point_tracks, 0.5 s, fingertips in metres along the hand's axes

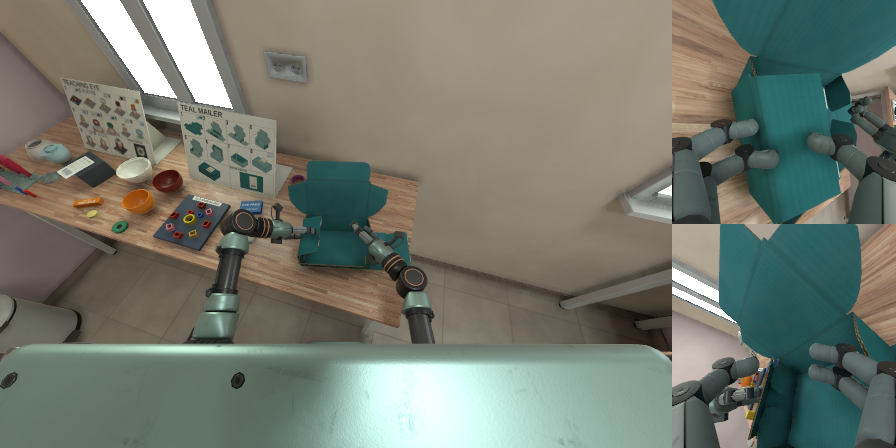R 71 7 719, -54 -63 56, 51 28 81, 48, tips 0 -33 130, 12 32 131, -12 32 131. L -99 32 760, 67 13 73, 74 -11 -67, 36, tips 0 31 130, 12 -32 131, -12 -12 117. Base. Head 0 57. Camera 739, 0 -54 -84
0: (381.4, 251.7, 0.652)
1: (352.3, 222.3, 0.691)
2: (361.3, 228.1, 0.746)
3 thumb: (0.000, -0.033, 0.130)
4 index: (0.012, 0.032, 0.131)
5 middle: (-0.012, 0.032, 0.131)
10: (275.1, 228.6, 0.672)
11: (311.4, 231.8, 0.741)
12: (300.6, 233.2, 0.778)
13 thumb: (0.000, 0.031, 0.130)
14 index: (0.012, -0.032, 0.131)
15 middle: (-0.012, -0.012, 0.117)
base: (0.000, 0.000, 0.000)
head: (0.000, 1.001)

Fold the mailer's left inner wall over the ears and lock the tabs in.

0: (396.2, 242.5, 0.674)
1: (356.8, 228.9, 0.680)
2: (363.4, 224.2, 0.741)
10: (276.4, 231.5, 0.687)
11: (312.7, 234.5, 0.752)
12: (301.2, 235.7, 0.794)
13 thumb: (0.000, 0.032, 0.132)
14 index: (0.012, -0.004, 0.119)
15 middle: (-0.012, -0.063, 0.131)
